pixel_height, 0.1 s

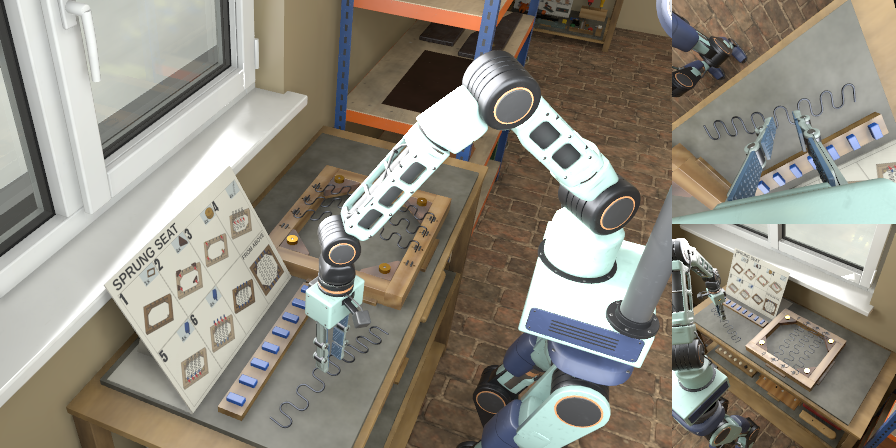R 41 985 885, -1 100 0, -65 0 -76, 33. Base. Camera 1070, 3 60 80, 100 -5 0

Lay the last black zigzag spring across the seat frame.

R330355082499500500500 B500500500
